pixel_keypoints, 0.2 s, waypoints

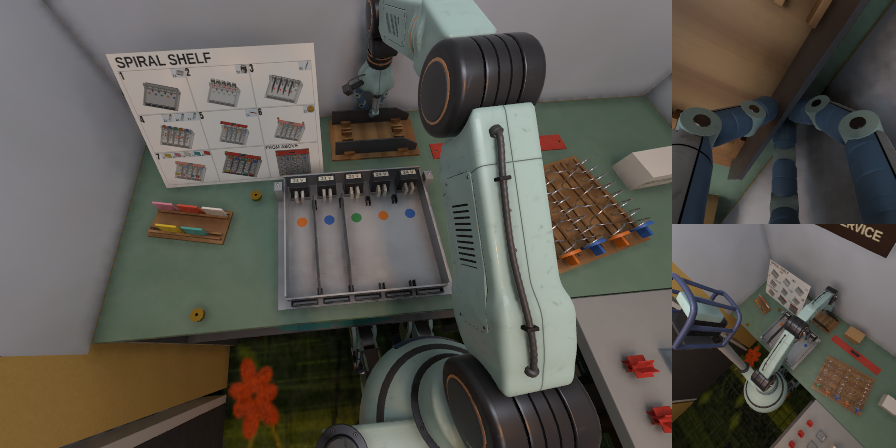R 101 -330 761, 0 35 94, -8 -93 35, 6, tips 0 -13 147, 9 5 146, -7 5 147. Base. Camera 602, 0 -43 -90

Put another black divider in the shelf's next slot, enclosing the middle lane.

R540272498t500518491i479488485m521488484 B500500500
